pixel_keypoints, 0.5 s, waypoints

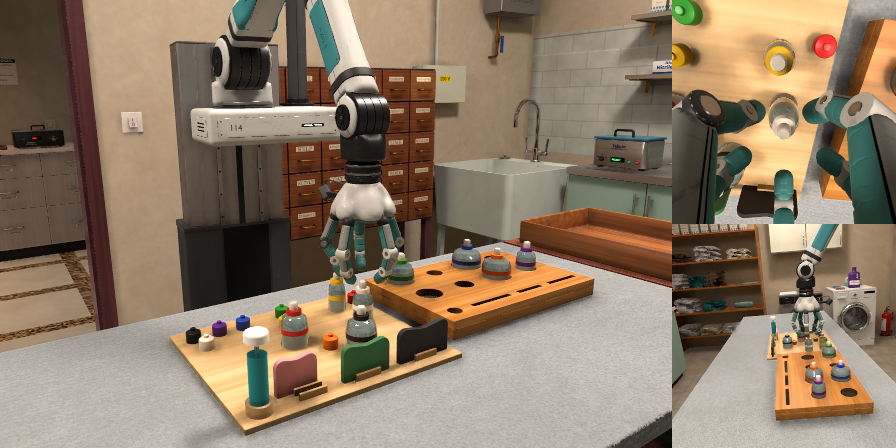R 45 76 915, 1 97 23, 97 5 -24, 60, tips 0 -38 147, 36 -11 147, 22 31 146, -22 31 147, -36 -12 147. Base. Camera 382, -1 -97 -23

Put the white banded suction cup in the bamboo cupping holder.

R526509515508608512544613516t500508500i493503500m496494500r505494500l507503500 B500500500
